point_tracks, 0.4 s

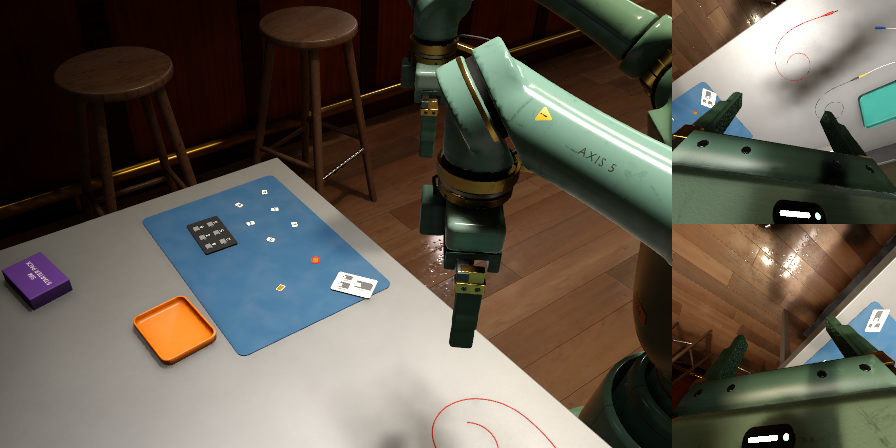R 143 -148 1023, 1 80 60, -12 60 -79, 110. L 122 65 639, 1 80 61, -12 60 -79, 110. Camera 645, 0 -80 -60
0: (432.0, 56.7, 0.951)
1: (426.4, 110.1, 1.074)
2: (425.3, 150.1, 0.971)
10: (473.5, 188.5, 0.567)
11: (461.0, 338.1, 0.588)
12: (457.2, 247.6, 0.691)

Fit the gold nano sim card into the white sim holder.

0: (429.1, 80.9, 0.973)
1: (424.2, 130.3, 1.097)
2: (422.9, 171.7, 0.994)
10: (459.3, 228.5, 0.594)
11: (449.7, 370.0, 0.616)
12: (447.8, 278.0, 0.718)
